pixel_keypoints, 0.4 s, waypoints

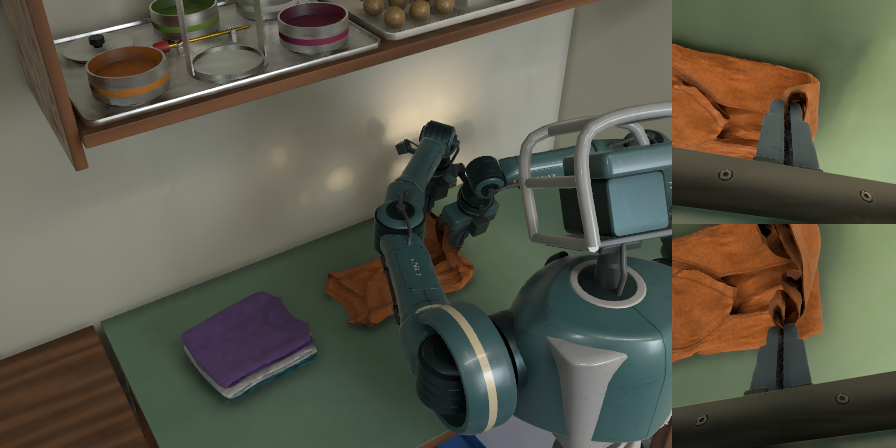R 251 36 1554, -13 60 79, 86 -33 39, 3. L 194 -26 1642, -5 70 71, 86 -33 39, 3. Base. Camera 1075, -4 -80 -59

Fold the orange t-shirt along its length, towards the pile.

R634471500615526501622522499 L594420500592478501581485499 B491559500
